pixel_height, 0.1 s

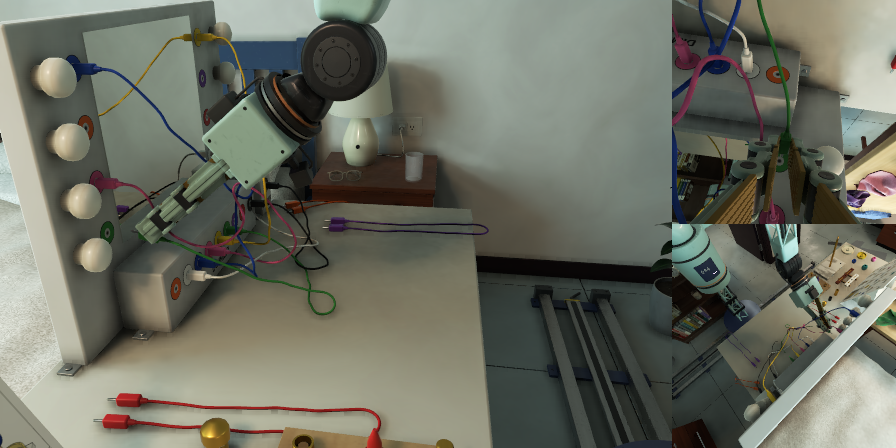R -247 302 694, -76 64 14, -18 0 -98, 12. Camera 479, -1 41 91, 100 2 0

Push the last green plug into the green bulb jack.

R145219179500500500488
